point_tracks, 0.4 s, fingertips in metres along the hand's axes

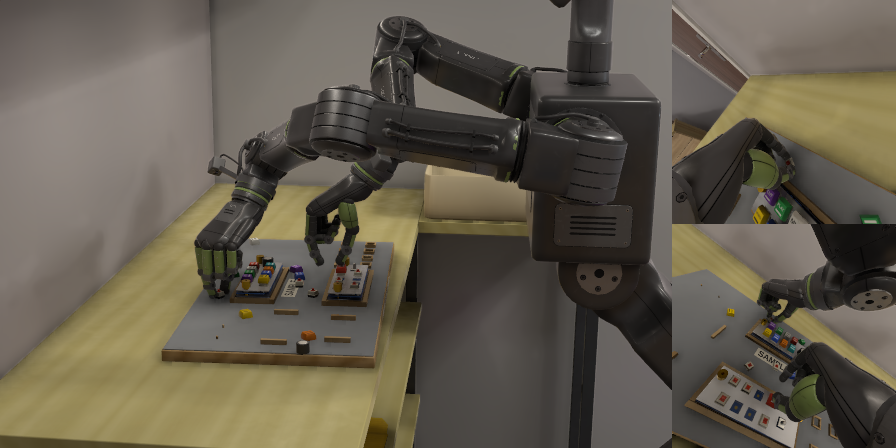R -9 54 1808, 0 99 17, -99 -2 10, 7, tips 14 31 123, 15 64 125, 6 43 74, -10 41 65, -21 39 59. L -184 99 1757, 0 97 26, 63 -20 75, 1, tips 15 -35 126, 16 -59 126, 6 -43 74, -10 -40 66, -21 -39 60. Base. Camera 581, 0 -97 -26
0: (329.5, 183.0, 1.787)
1: (337.6, 256.9, 1.806)
2: (320.8, 256.5, 1.809)
3 thumb: (0.014, 0.031, 0.123)
4 index: (0.015, 0.064, 0.125)
5 middle: (0.006, 0.043, 0.074)
6 ring: (-0.010, 0.041, 0.065)
7 little: (-0.021, 0.039, 0.059)
10: (216.3, 212.1, 1.726)
11: (222.7, 284.6, 1.765)
12: (213.3, 287.8, 1.749)
13 thumb: (0.015, -0.035, 0.126)
14 index: (0.016, -0.059, 0.126)
15 middle: (0.006, -0.043, 0.074)
16 ring: (-0.010, -0.040, 0.066)
17 little: (-0.021, -0.039, 0.060)
base: (0.000, 0.000, 0.000)

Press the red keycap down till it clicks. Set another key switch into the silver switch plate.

0: (329.7, 186.5, 1.789)
1: (338.7, 260.1, 1.809)
2: (320.7, 259.7, 1.812)
3 thumb: (0.016, 0.029, 0.125)
6 ring: (-0.010, 0.041, 0.066)
10: (218.0, 193.8, 1.716)
11: (224.6, 267.3, 1.754)
12: (215.2, 270.2, 1.739)
13 thumb: (0.015, -0.046, 0.122)
14 index: (0.017, -0.050, 0.123)
15 middle: (0.007, -0.044, 0.069)
16 ring: (-0.010, -0.040, 0.061)
17 little: (-0.020, -0.040, 0.055)
